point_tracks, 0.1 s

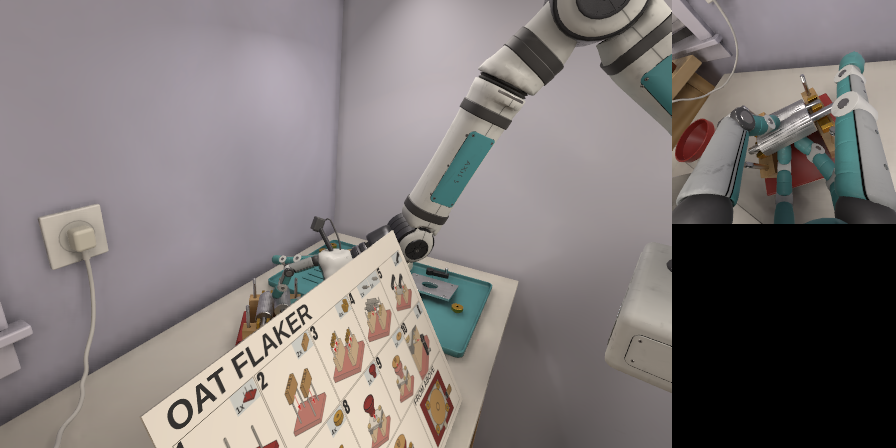R -92 140 681, -88 47 12, 46 74 49, 27, tips 0 -21 146, 95 -31 143, 11 19 145, -12 17 146, -89 -29 145. Base. Camera 1259, 4 -93 -36
0: (342.6, 269.8, 0.667)
1: (278.1, 291.2, 0.670)
2: (291.6, 307.6, 0.693)
3: (0.000, -0.021, 0.146)
4: (0.095, -0.031, 0.143)
5: (0.011, 0.019, 0.145)
6: (-0.012, 0.017, 0.146)
7: (-0.089, -0.029, 0.145)
base: (0.000, 0.000, 0.000)

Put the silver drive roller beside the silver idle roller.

0: (342.4, 269.7, 0.666)
1: (280.2, 293.5, 0.674)
2: (289.3, 304.6, 0.689)
3: (-0.001, 0.001, 0.132)
4: (0.100, -0.032, 0.140)
5: (0.017, 0.005, 0.141)
6: (-0.012, -0.002, 0.137)
